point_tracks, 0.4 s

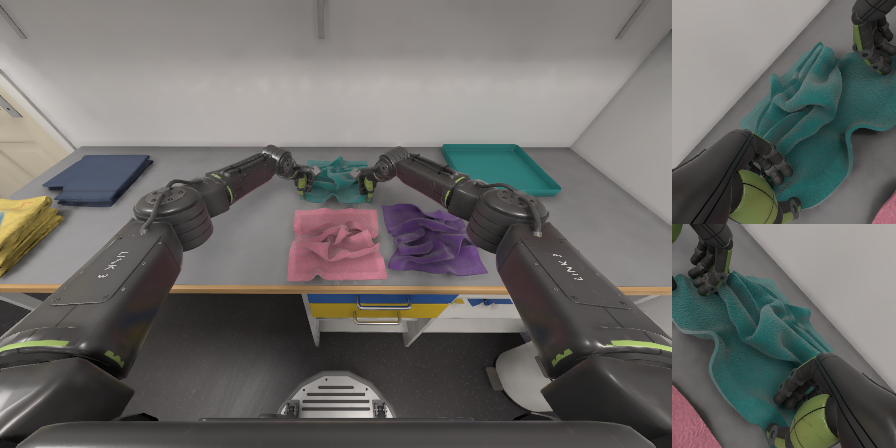R 104 -106 794, -1 65 76, -31 -72 62, 22, tips 15 26 125, 21 61 126, 4 63 125, -13 60 122, -28 66 109. L -108 -115 801, 1 65 76, -31 73 -62, 22, tips 15 -28 125, 21 -66 125, 4 -64 125, -12 -60 122, -28 -65 109. Base. Head 0 49. Camera 1345, 0 -66 -75
0: (368.6, 164.3, 0.703)
1: (366.7, 197.0, 0.781)
2: (362.2, 189.5, 0.807)
3: (0.015, 0.026, 0.125)
4: (0.021, 0.061, 0.126)
5: (0.004, 0.063, 0.125)
6: (-0.013, 0.060, 0.122)
7: (-0.028, 0.066, 0.109)
10: (300.5, 162.2, 0.710)
11: (302.5, 194.8, 0.788)
12: (307.1, 187.3, 0.814)
13: (0.015, -0.028, 0.125)
14: (0.021, -0.066, 0.125)
15: (0.004, -0.064, 0.125)
16: (-0.012, -0.060, 0.122)
17: (-0.028, -0.065, 0.109)
base: (0.000, 0.000, 0.000)
head: (-0.001, 0.849)

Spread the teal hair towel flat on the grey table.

0: (368.3, 165.4, 0.707)
1: (365.6, 196.3, 0.790)
2: (363.0, 191.9, 0.805)
3: (0.015, 0.036, 0.124)
4: (0.021, 0.053, 0.125)
5: (0.004, 0.055, 0.125)
6: (-0.013, 0.051, 0.121)
7: (-0.028, 0.057, 0.109)
10: (300.7, 162.6, 0.713)
11: (303.5, 193.5, 0.796)
12: (306.3, 188.9, 0.812)
13: (0.015, -0.037, 0.124)
14: (0.021, -0.058, 0.125)
15: (0.004, -0.055, 0.125)
16: (-0.012, -0.050, 0.121)
17: (-0.028, -0.056, 0.109)
head: (0.001, 0.849)
